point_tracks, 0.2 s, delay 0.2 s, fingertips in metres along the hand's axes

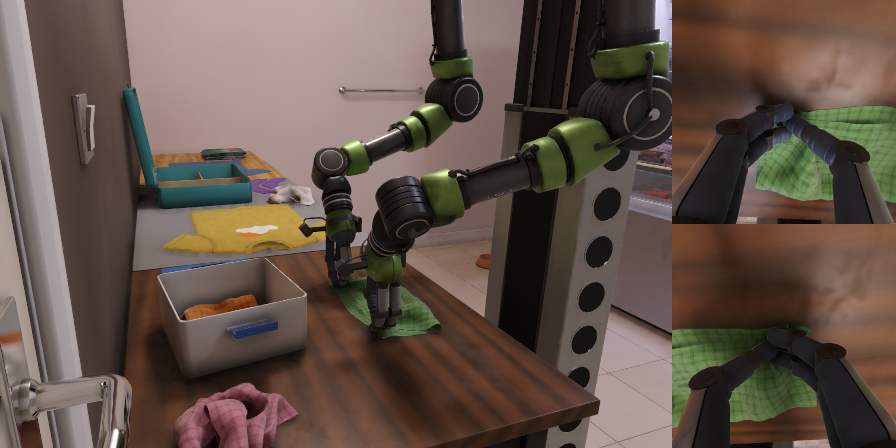R 7 117 1042, -1 96 28, -34 -27 90, 0, tips 0 -15 142, 12 -6 143, -12 -5 142. L 76 173 854, -1 96 28, -33 -27 90, 0, tips 0 11 144, 12 0 145, -12 2 144. Base. Camera 425, 1 -96 -28
0: (339.2, 223.6, 1.009)
1: (340.1, 279.6, 1.033)
2: (336.8, 276.2, 1.051)
3 thumb: (0.000, -0.015, 0.142)
4 index: (0.012, -0.006, 0.143)
5 middle: (-0.012, -0.005, 0.142)
10: (381.1, 257.4, 0.820)
11: (376.2, 319.7, 0.863)
12: (381.0, 324.9, 0.845)
13 thumb: (0.000, 0.011, 0.144)
14 index: (0.012, 0.000, 0.145)
15 middle: (-0.012, 0.002, 0.144)
base: (0.000, 0.000, 0.000)

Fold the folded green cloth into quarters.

0: (339.5, 219.7, 1.007)
1: (343.7, 279.3, 1.013)
2: (334.0, 269.2, 1.068)
3 thumb: (0.000, -0.032, 0.146)
4 index: (0.012, 0.028, 0.147)
5 middle: (-0.012, 0.026, 0.146)
10: (381.5, 252.8, 0.817)
11: (372.1, 310.6, 0.878)
12: (386.4, 325.9, 0.824)
13 thumb: (0.000, 0.032, 0.146)
14 index: (0.012, -0.031, 0.147)
15 middle: (-0.012, -0.027, 0.147)
